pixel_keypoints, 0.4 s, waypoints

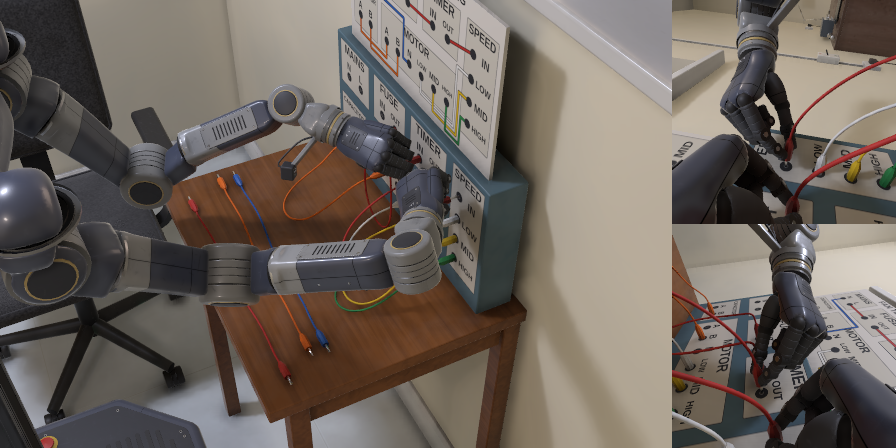R 163 -36 1354, 57 2 82, -41 -86 31, 1, tips 15 35 124, 16 58 126, 7 45 63, -10 43 56, -22 42 51. L 127 -76 1420, 83 40 40, -33 -24 91, 1, tips 15 -36 124, 16 -59 126, 7 -45 63, -10 -43 56, -22 -41 51. Base. Camera 1120, -3 -73 -69

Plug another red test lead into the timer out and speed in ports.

R567460500608471500604458499t501509497i501491497m500500501r500500500l500500500 L518382502575427500580430503t501491497i501510497m500500500r500500500l500500500 B500500500
